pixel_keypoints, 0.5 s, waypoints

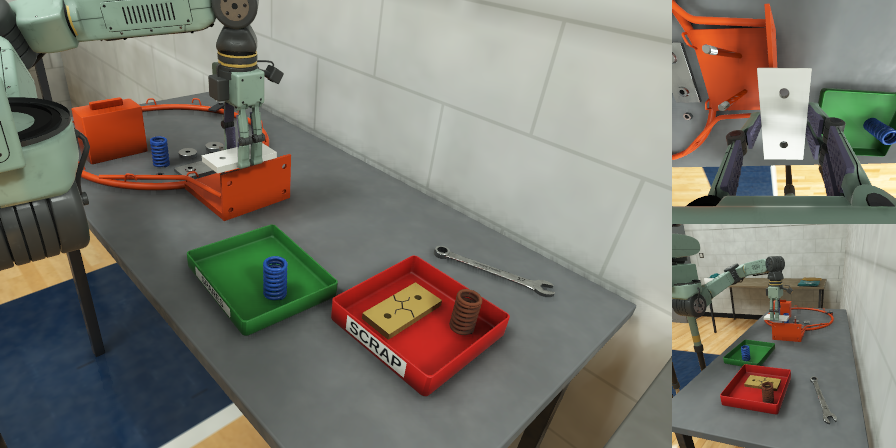R -172 -133 908, -8 84 53, 64 45 -62, 55. Base. Camera 536, 7 -84 -54

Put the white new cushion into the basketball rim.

R399261579391346570410362581 B500500500
